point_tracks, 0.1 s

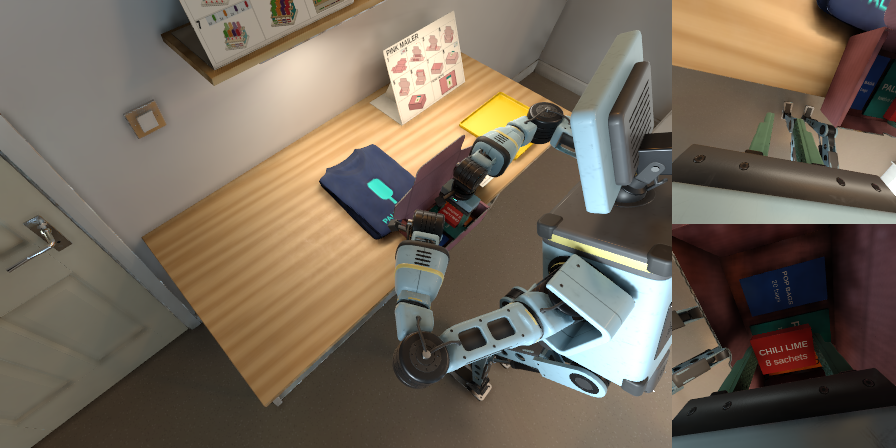R 378 -29 1231, 0 54 84, -67 -62 40, 74. L 230 108 1068, 7 50 87, 74 -61 29, 28. Base. Camera 1090, 0 -54 -84
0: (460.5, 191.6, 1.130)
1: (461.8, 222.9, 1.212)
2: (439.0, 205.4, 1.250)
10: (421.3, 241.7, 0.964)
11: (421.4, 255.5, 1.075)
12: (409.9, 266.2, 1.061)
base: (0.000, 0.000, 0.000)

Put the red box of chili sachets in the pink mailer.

0: (457.6, 198.4, 1.159)
1: (457.8, 227.6, 1.242)
2: (437.7, 212.0, 1.276)
10: (421.3, 241.8, 0.964)
11: (421.4, 255.5, 1.074)
12: (410.0, 266.3, 1.060)
